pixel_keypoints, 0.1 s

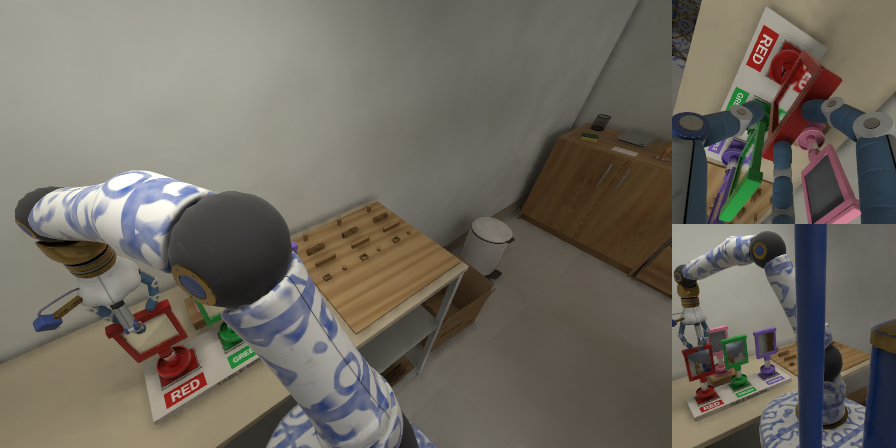R -381 176 553, -2 76 66, -58 -54 61, 38, tips 0 -28 146, 24 12 146, -24 12 145. Base. Camera 1618, 0 -76 -64

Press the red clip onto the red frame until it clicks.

R272579514305658505300623513t500501500i499504502m501505504 B500500500
